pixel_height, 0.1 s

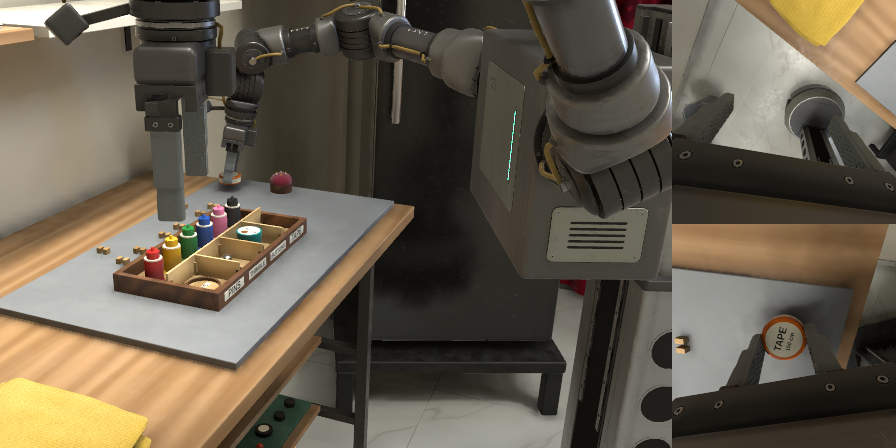R -230 498 1607, -19 98 1, 3 0 100, 46. L -126 196 606, 0 100 0, -1 0 100, 110. Camera 549, 1 36 93, 100 -2 0

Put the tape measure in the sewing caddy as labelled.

R234173063500494499490 L184181352
